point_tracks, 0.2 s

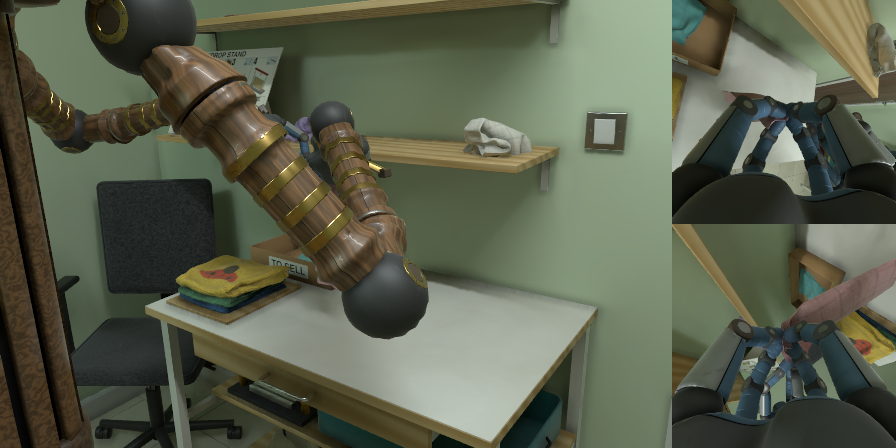R 11 -116 1307, 7 23 97, -95 31 -1, 7, tips 0 -12 174, 13 1 174, 1 14 176, -11 -2 173. L -70 -125 1349, 76 51 41, 50 -86 15, 4, tips 0 13 174, 11 4 173, -2 -11 173, -14 2 175. Base. Camera 617, -4 -96 -28
0: (336.6, 153.8, 1.191)
1: (345.6, 170.1, 1.307)
2: (334.5, 173.8, 1.307)
3: (0.000, -0.012, 0.174)
4: (0.013, 0.001, 0.174)
5: (0.001, 0.014, 0.176)
6: (-0.011, -0.002, 0.173)
10: (263.9, 140.8, 1.300)
11: (307.7, 165.4, 1.351)
12: (302.5, 174.2, 1.347)
13: (0.000, 0.013, 0.174)
14: (0.011, 0.004, 0.173)
15: (-0.002, -0.011, 0.173)
16: (-0.014, 0.002, 0.175)
base: (0.000, 0.000, 0.000)

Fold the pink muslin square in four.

0: (342.0, 157.2, 1.185)
1: (347.8, 173.6, 1.302)
2: (339.4, 176.1, 1.302)
3: (0.000, 0.001, 0.165)
4: (-0.011, 0.000, 0.158)
5: (0.000, -0.011, 0.157)
6: (0.011, 0.000, 0.158)
10: (265.7, 141.7, 1.297)
11: (309.1, 167.8, 1.345)
12: (305.1, 174.9, 1.340)
13: (0.000, -0.001, 0.165)
14: (-0.010, 0.000, 0.158)
15: (0.000, 0.010, 0.158)
16: (0.011, 0.000, 0.158)
